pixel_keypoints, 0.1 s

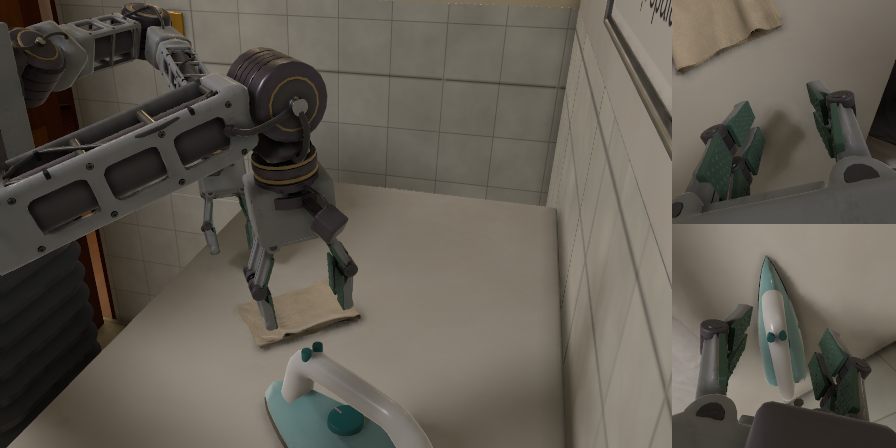R -36 79 689, 8 86 51, 95 -23 23, 72. L -182 31 1111, 18 98 -5, -94 16 -30, 56. Camera 584, 0 -89 -46

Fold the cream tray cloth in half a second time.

R481479463449652447524606476 L386426500
